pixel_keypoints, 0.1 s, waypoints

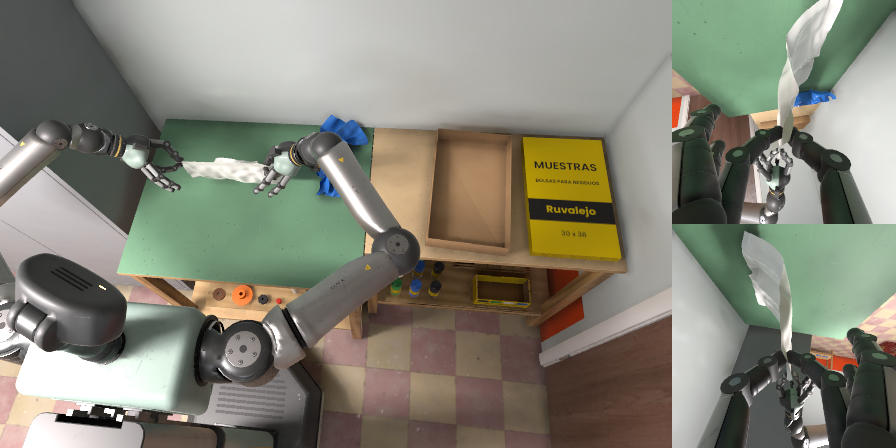R -191 -164 1279, -63 8 77, -9 98 -17, 0, tips 0 -5 145, 23 77 145, 0 9 147, -23 78 145. L -457 -179 1309, 76 17 63, 8 -98 17, 0, tips 0 9 146, 23 -77 145, 0 -7 148, -23 -78 145. Base. Camera 2150, -6 -43 -90

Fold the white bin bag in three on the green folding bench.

R455403502432408502431423501t500510495i500500500m500484493r500501500 L298394502341403502340418501t500490495m500518492r500499500 B500500500
